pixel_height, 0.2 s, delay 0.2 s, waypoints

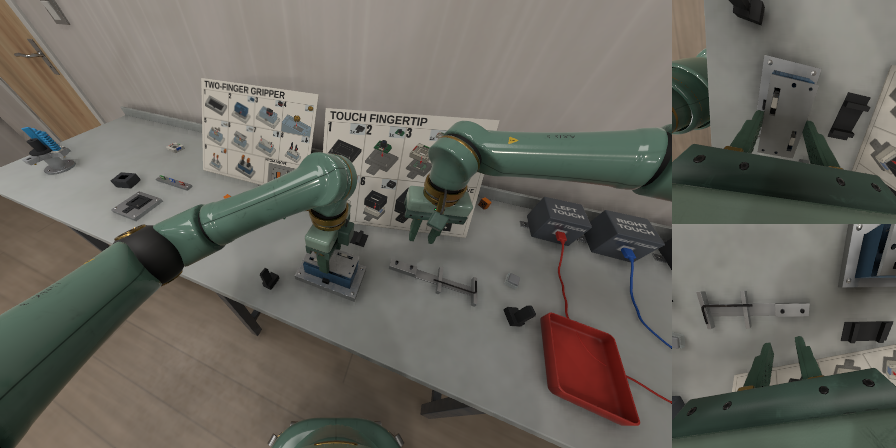R 194 400 322, 0 100 0, -99 0 17, 31. L -12 424 284, 1 100 0, 38 0 92, 55. Base. Head 0 48. Camera 504, 0 75 67, 100 0 0

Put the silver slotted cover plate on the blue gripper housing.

R421235103500499500500 L330257069500498500490 E505503
